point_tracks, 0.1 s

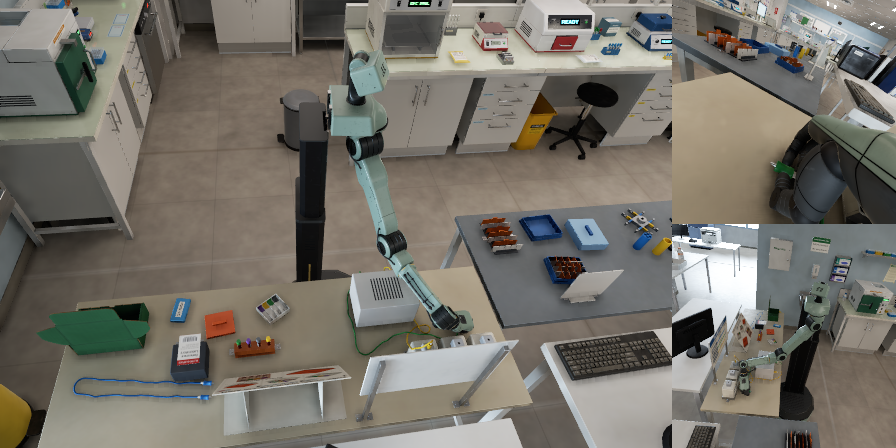R 481 418 1771, -10 49 87, 98 -11 18, 3, tips 23 39 127, 25 70 130, 8 52 87, -13 48 77. Base. Camera 1571, 6 -66 -75
0: (461.6, 315.2, 1.667)
1: (448.6, 324.4, 1.769)
2: (453.9, 323.6, 1.773)
3: (0.023, 0.039, 0.127)
4: (0.025, 0.070, 0.130)
5: (0.008, 0.052, 0.087)
6: (-0.013, 0.048, 0.077)
base: (0.000, 0.000, 0.000)

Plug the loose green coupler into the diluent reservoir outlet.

0: (461.4, 315.3, 1.669)
1: (448.9, 324.5, 1.771)
2: (453.4, 323.7, 1.774)
3: (0.023, 0.044, 0.126)
4: (0.026, 0.065, 0.129)
5: (0.008, 0.052, 0.083)
6: (-0.013, 0.048, 0.073)
